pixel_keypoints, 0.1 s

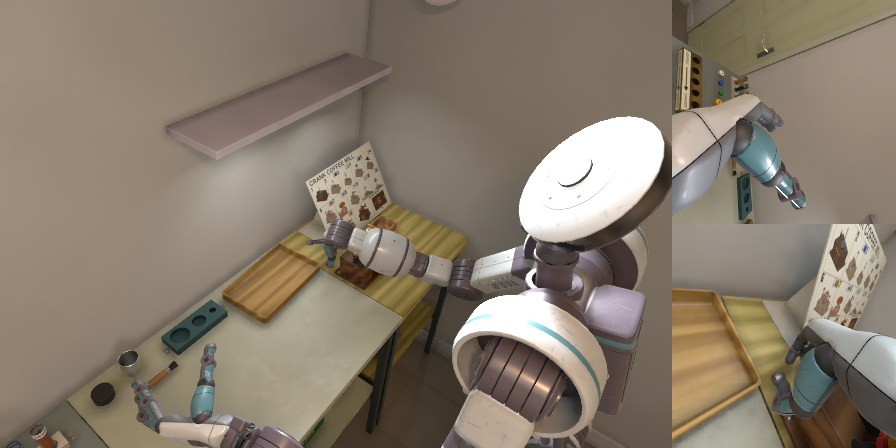R -22 133 1704, -4 78 63, -3 -63 78, 19, tips 24 31 134, 25 86 135, 9 55 93. L -297 273 834, -40 -67 63, 88 -46 6, 119, tips 21 14 152, 30 -130 154, 6 -130 154. Base. Camera 2001, 4 -78 -63

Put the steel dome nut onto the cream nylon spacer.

R494520506493560505493549505t500500500i500500500m500500500 L352810500 B500500500
